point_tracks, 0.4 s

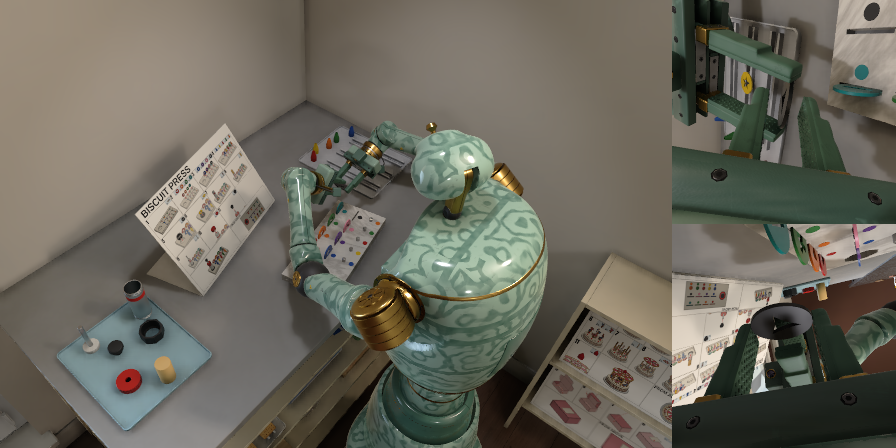R 20 -121 1620, -65 74 -14, 70 53 -47, 45. L 9 -115 1608, 55 0 84, -45 85 29, 25. Base. Camera 1215, 2 -68 -73
0: (366.5, 155.2, 1.637)
1: (333.9, 178.4, 1.635)
2: (348.9, 188.8, 1.604)
10: (315.1, 182.7, 1.508)
11: (334.5, 191.8, 1.615)
12: (341.2, 178.9, 1.602)
base: (0.000, 0.000, 0.000)

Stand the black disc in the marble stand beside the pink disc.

0: (366.5, 155.4, 1.637)
1: (334.3, 179.0, 1.634)
2: (348.4, 188.8, 1.605)
10: (314.9, 182.6, 1.507)
11: (336.1, 188.2, 1.611)
12: (339.1, 182.3, 1.605)
